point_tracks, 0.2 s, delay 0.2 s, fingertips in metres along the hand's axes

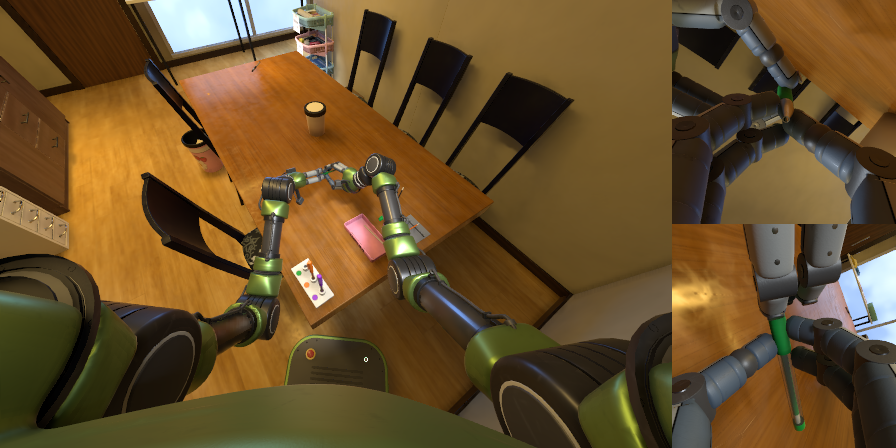R -32 -195 862, -75 -36 56, 5 -87 -49, 5, tips 0 -12 145, 12 9 146, -12 10 146. L -66 -190 838, 68 -37 63, -71 -15 69, 0, tips 0 8 144, 12 -11 147, -12 -3 145. Base. Camera 741, 0 -54 -84
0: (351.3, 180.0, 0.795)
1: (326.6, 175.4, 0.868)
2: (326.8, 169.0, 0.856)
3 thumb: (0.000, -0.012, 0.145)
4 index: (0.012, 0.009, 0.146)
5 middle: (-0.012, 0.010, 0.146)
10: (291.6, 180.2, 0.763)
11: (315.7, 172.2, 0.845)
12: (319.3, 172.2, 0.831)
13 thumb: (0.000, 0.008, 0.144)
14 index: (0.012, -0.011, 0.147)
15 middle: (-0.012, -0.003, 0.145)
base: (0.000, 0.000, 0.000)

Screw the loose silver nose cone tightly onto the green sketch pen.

0: (351.3, 179.9, 0.794)
1: (326.6, 174.7, 0.866)
2: (326.8, 169.5, 0.856)
3 thumb: (0.000, 0.002, 0.139)
4 index: (0.012, -0.004, 0.141)
5 middle: (-0.012, -0.002, 0.140)
10: (292.4, 180.8, 0.761)
11: (316.7, 171.0, 0.839)
12: (320.0, 174.6, 0.833)
13 thumb: (0.000, 0.005, 0.143)
14 index: (0.012, -0.004, 0.144)
15 middle: (-0.012, -0.002, 0.144)
